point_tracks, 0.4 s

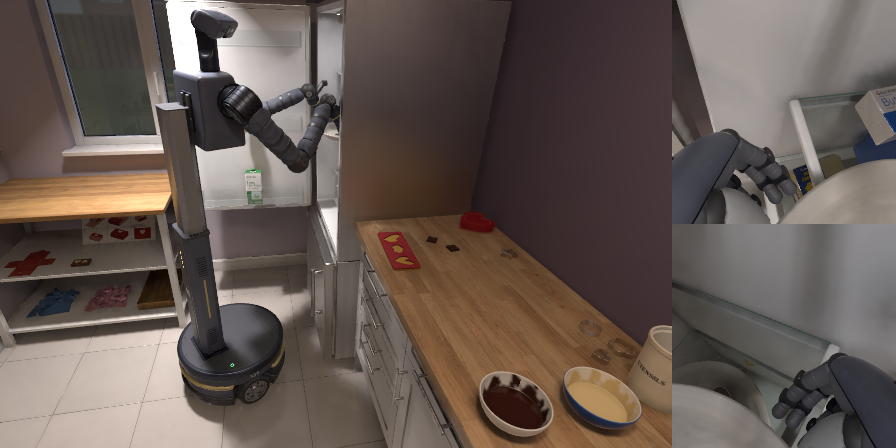R 101 -386 1762, 42 38 82, 41 73 -55, 65, tips 15 -12 123, 21 67 125, 4 67 125, -12 50 118, -25 51 106. L -21 -548 2071, 67 72 18, 19 6 -98, 64, tips 12 11 123, 21 -67 126, 4 -68 125, -12 -50 118, -25 -51 105. Base. Camera 764, 2 -89 -45
0: (346.7, 123.4, 1.663)
1: (353.0, 133.5, 1.785)
2: (361.1, 144.7, 1.739)
3: (0.015, -0.012, 0.123)
4: (0.021, 0.067, 0.125)
5: (0.004, 0.067, 0.125)
6: (-0.012, 0.050, 0.118)
7: (-0.025, 0.051, 0.106)
10: (316.1, 104.5, 2.050)
11: (332.6, 120.2, 2.030)
12: (329.8, 123.2, 2.112)
13: (0.012, 0.011, 0.123)
14: (0.021, -0.067, 0.126)
15: (0.004, -0.068, 0.125)
16: (-0.012, -0.050, 0.118)
17: (-0.025, -0.051, 0.105)
base: (0.000, 0.000, 0.000)

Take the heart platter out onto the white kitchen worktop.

0: (348.2, 123.3, 1.665)
1: (354.3, 133.4, 1.786)
2: (362.4, 144.5, 1.740)
7: (-0.025, 0.050, 0.105)
10: (317.3, 104.5, 2.052)
11: (333.9, 120.1, 2.032)
12: (331.0, 123.1, 2.115)
